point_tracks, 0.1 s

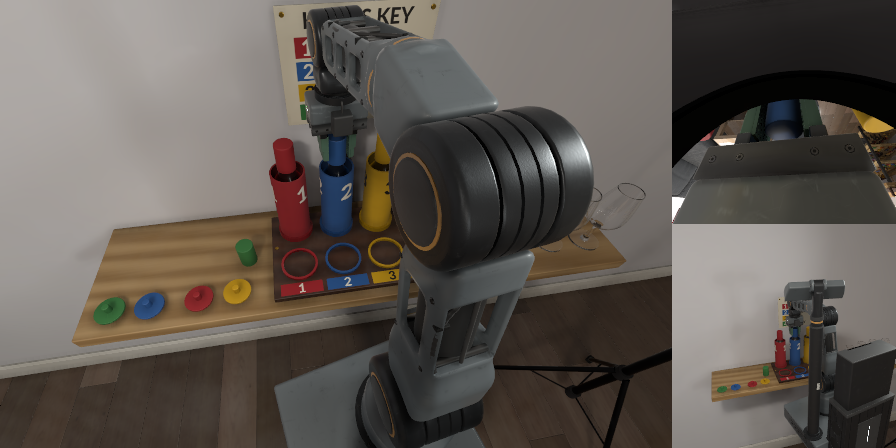R 1 -141 582, 0 64 77, 97 -19 15, 36. Base. Camera 592, 0 -64 -77
0: (335.2, 83.7, 0.490)
1: (320.6, 149.4, 0.578)
2: (349.7, 144.8, 0.586)
base: (0.000, 0.000, 0.000)

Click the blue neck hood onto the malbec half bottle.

0: (335.1, 89.9, 0.497)
1: (330.0, 152.3, 0.588)
2: (340.4, 150.6, 0.591)
